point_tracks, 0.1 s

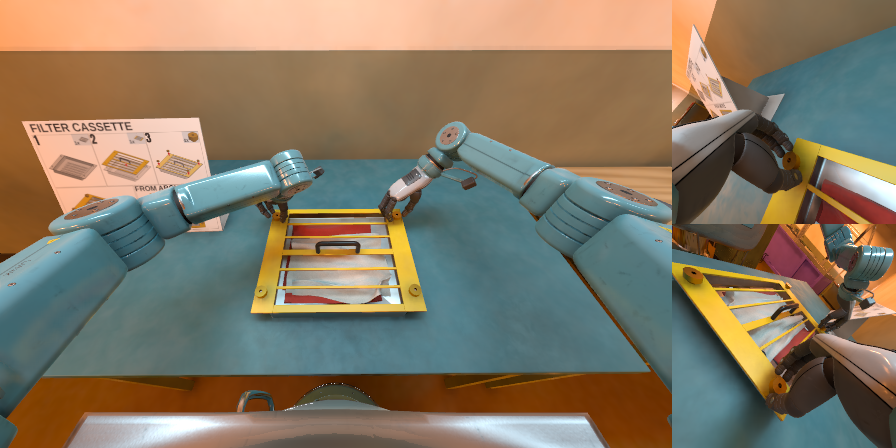R 171 -27 625, 0 64 77, -97 19 -16, 29, tips 15 25 124, 24 69 125, 6 68 125. L -167 -24 624, 0 64 77, 85 40 -34, 30, tips 15 -24 124, 24 -68 125, 6 -69 125. Base. Head 0 50. Camera 520, 0 -64 -77
0: (407.0, 179.2, 0.533)
1: (404.2, 211.7, 0.629)
2: (388.1, 214.9, 0.621)
3: (0.015, 0.025, 0.124)
4: (0.024, 0.069, 0.125)
5: (0.006, 0.068, 0.125)
10: (264.7, 180.3, 0.532)
11: (281.9, 217.8, 0.616)
12: (268.5, 210.9, 0.632)
13: (0.015, -0.024, 0.124)
14: (0.024, -0.068, 0.125)
15: (0.006, -0.069, 0.125)
base: (0.000, 0.000, 0.000)
head: (0.000, 0.871)

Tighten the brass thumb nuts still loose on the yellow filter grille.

0: (407.0, 179.2, 0.533)
1: (403.1, 212.0, 0.628)
2: (389.2, 214.6, 0.621)
3: (0.015, 0.029, 0.124)
4: (0.024, 0.065, 0.125)
5: (0.006, 0.064, 0.125)
10: (264.8, 180.3, 0.532)
11: (281.1, 217.3, 0.617)
12: (269.4, 211.3, 0.632)
13: (0.015, -0.029, 0.124)
14: (0.024, -0.064, 0.125)
15: (0.007, -0.066, 0.125)
head: (-0.002, 0.872)
